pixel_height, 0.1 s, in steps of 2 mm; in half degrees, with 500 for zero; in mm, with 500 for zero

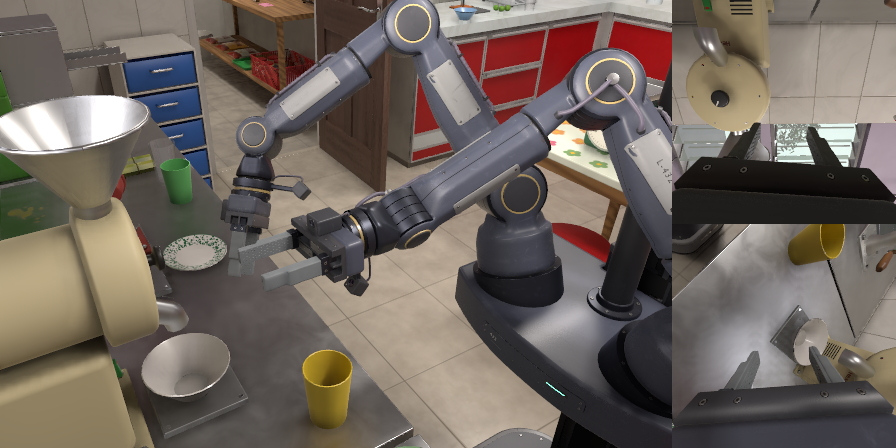R -164 555 761, -14 82 -55, -11 -57 -82, 70. L -98 403 556, -86 0 -51, 51 -9 -85, 65. Camera 1553, 0 52 85, 100 1 0

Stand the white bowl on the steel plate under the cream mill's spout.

done
